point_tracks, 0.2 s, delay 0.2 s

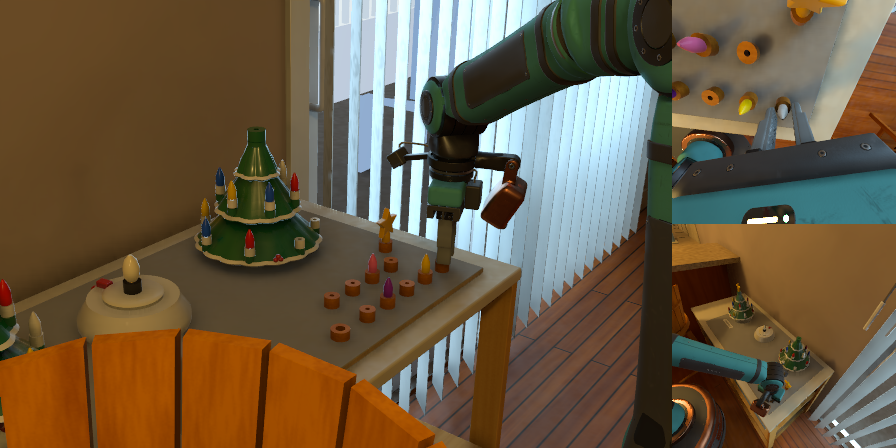R 163 41 1347, -2 92 40, 27 -38 89, 22. Camera 613, 2 -92 -40
0: (450.0, 174.6, 1.299)
1: (442.3, 256.3, 1.328)
2: (446.8, 245.0, 1.365)

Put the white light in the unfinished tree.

0: (449.7, 175.0, 1.299)
1: (442.9, 254.8, 1.334)
2: (446.0, 246.8, 1.360)
